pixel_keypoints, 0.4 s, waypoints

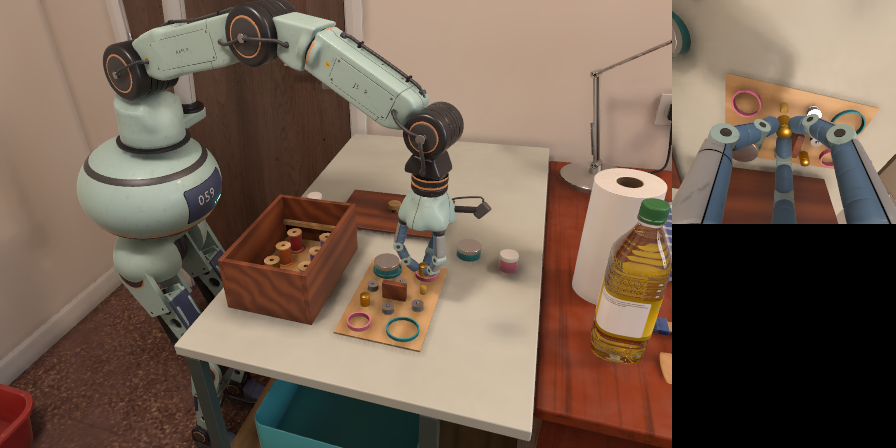R 156 72 938, 2 86 51, -61 41 -68, 13, tips 0 -14 146, 13 7 146, -12 7 146. Base. Camera 1426, -7 -85 -52

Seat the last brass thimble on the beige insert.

R590477505589560500583569509t500508496i490495495m510494494 B499500500
